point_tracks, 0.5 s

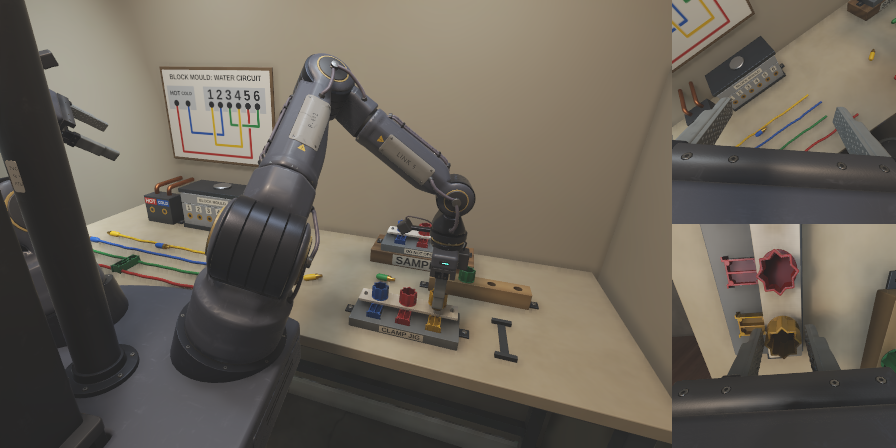R 217 152 747, -2 92 38, 32 -36 88, 44. L -480 -177 735, 50 28 82, 55 63 -55, 110. Base. Camera 491, 2 -92 -38
0: (445.5, 243.7, 0.701)
1: (436.6, 303.2, 0.719)
2: (438.5, 286.9, 0.775)
10: (35.5, 105.9, 0.636)
11: (110.5, 154.2, 0.699)
12: (98.8, 122.9, 0.770)
base: (0.000, 0.000, 0.000)

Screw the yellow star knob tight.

0: (445.3, 243.2, 0.701)
1: (450.8, 301.3, 0.725)
2: (424.7, 288.1, 0.768)
10: (35.4, 105.8, 0.636)
11: (110.4, 154.1, 0.699)
12: (98.7, 122.8, 0.770)
